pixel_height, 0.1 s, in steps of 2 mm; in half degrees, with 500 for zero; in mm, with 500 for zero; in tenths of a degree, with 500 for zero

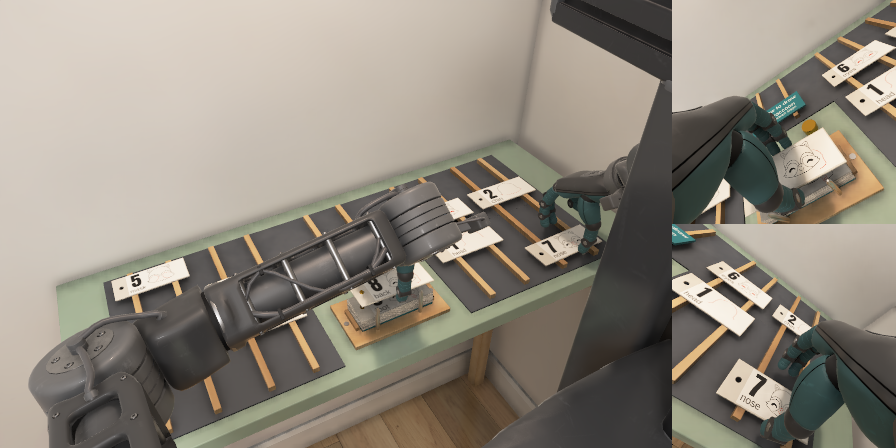R 340 607 692, -1 100 2, -44 -2 90, 61, tips 15 9 125, 24 85 126, 7 85 125, -10 40 66. L 45 585 577, 4 100 3, 42 1 -91, 48, tips 15 -16 124, 24 -79 126, 6 -78 125, -10 -41 64. Base. Camera 1469, -4 63 77, 100 6 0

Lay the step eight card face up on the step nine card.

R563240421500500500501t500500500i500500500m500500500r500500500 L389286435500500500497t500498500i500501500m500501500r500500500
